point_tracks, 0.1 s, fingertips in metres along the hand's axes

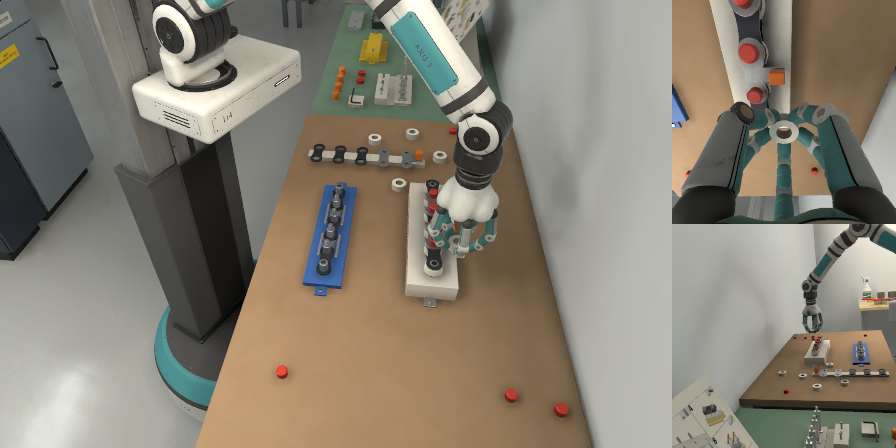R 233 33 912, 1 73 69, 47 60 -65, 30, tips 0 -22 146, 22 -6 146, 13 18 147, -14 19 146, -21 -7 146. Base. Camera 1620, 0 -72 -69
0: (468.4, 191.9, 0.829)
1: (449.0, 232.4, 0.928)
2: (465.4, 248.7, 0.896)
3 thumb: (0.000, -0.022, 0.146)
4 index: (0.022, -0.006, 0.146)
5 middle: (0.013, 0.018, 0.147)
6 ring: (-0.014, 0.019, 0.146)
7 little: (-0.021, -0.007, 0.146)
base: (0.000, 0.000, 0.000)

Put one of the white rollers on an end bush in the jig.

0: (439.5, 189.9, 0.832)
1: (424.9, 232.7, 0.925)
2: (435.7, 244.1, 0.903)
3 thumb: (0.000, -0.008, 0.139)
4 index: (0.004, -0.002, 0.137)
5 middle: (0.002, 0.002, 0.136)
6 ring: (-0.004, 0.002, 0.136)
7 little: (-0.003, 0.000, 0.136)
